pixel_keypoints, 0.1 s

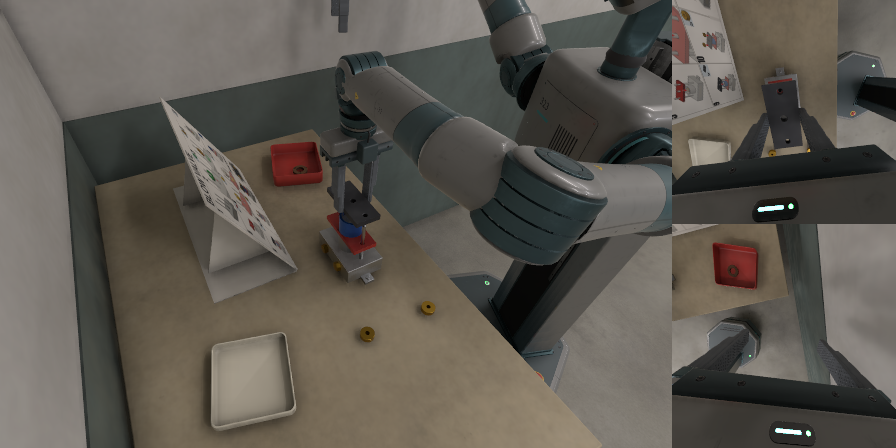R 9 -571 1060, -2 71 71, -15 -70 70, 128. L 35 -49 784, -2 71 71, 88 -32 35, 56. Base. Camera 694, 2 -71 -71

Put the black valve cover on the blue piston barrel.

R503129500506207500498181500 L519392503529458501502471505 B500500500
